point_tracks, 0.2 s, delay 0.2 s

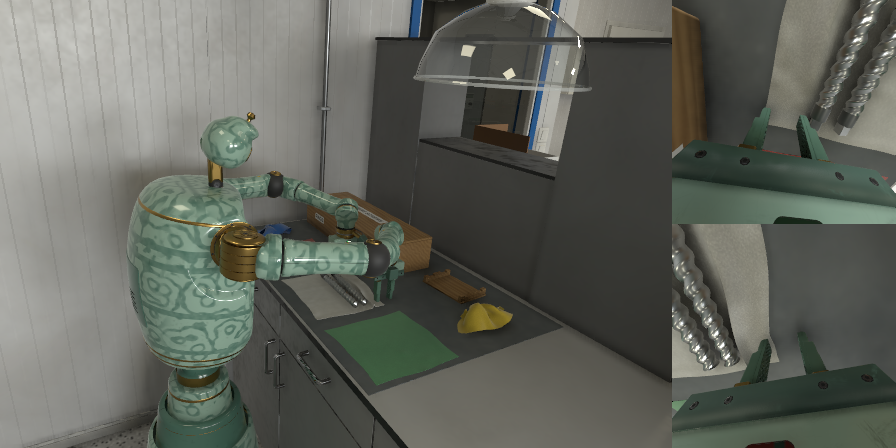R 151 231 1512, -6 94 33, 87 -12 48, 38. L 27 153 1677, -5 94 33, -87 13 -47, 38. Base. Camera 1644, 5 -94 -34
0: (385.6, 260.8, 1.472)
1: (374.6, 296.7, 1.498)
2: (389.5, 293.3, 1.525)
10: (344.4, 234.6, 1.637)
11: (335.6, 267.5, 1.663)
12: (349.6, 264.7, 1.690)
base: (0.000, 0.000, 0.000)

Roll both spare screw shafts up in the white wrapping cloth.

0: (388.6, 260.5, 1.476)
1: (377.8, 296.3, 1.503)
2: (392.6, 292.9, 1.530)
10: (344.5, 234.7, 1.637)
11: (335.7, 267.5, 1.663)
12: (349.7, 264.8, 1.691)
